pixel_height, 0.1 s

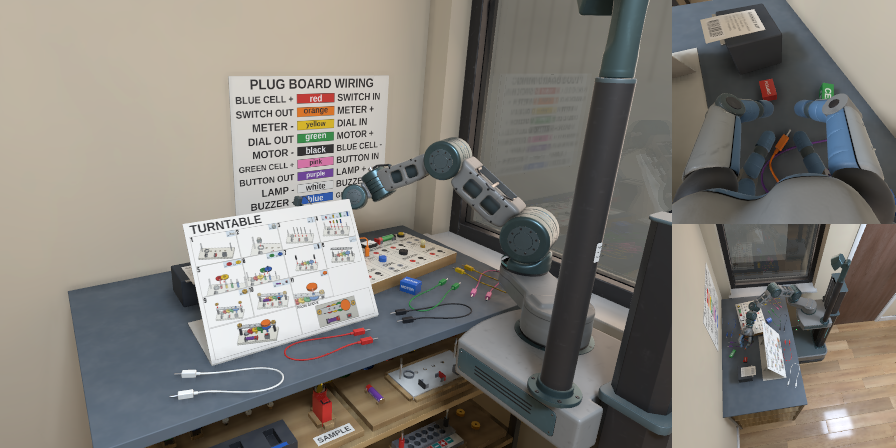R -141 536 1271, -77 64 -8, 35 52 78, 46, tips 0 -32 157, 32 0 158, 0 32 158, -32 0 158. Base. Camera 610, 1 33 94, 100 -2 0

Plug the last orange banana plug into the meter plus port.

R282257062496503500499t500500500i500500500m500500500r500500500 B500500500
